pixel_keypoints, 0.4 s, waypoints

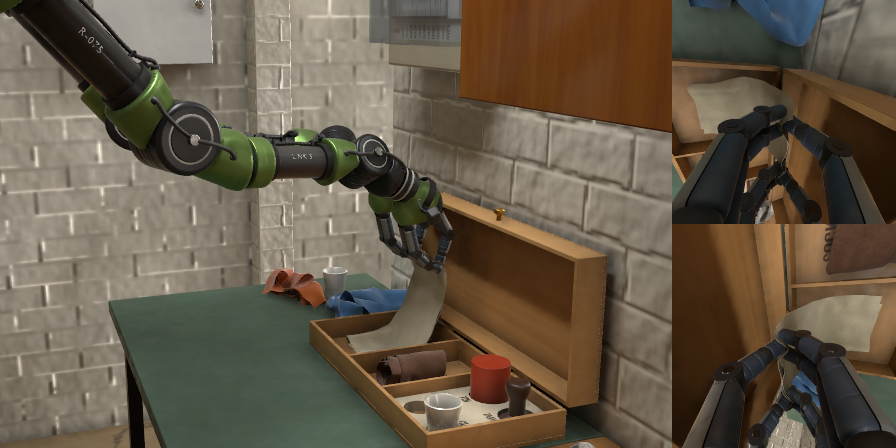R 172 66 1539, 31 88 36, -88 41 -25, 0, tips 0 -7 146, 12 2 147, -12 3 147. L 138 47 1623, 33 90 30, 88 -41 25, 0, tips 0 6 146, 12 -5 147, -12 -5 147. Base. Camera 586, 0 -97 -23

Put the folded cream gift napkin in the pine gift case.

R535563498561648498549657497t500525486i500480489m500479488 L513542498539624498530631498t500474485i500521489m500520489 B500500500
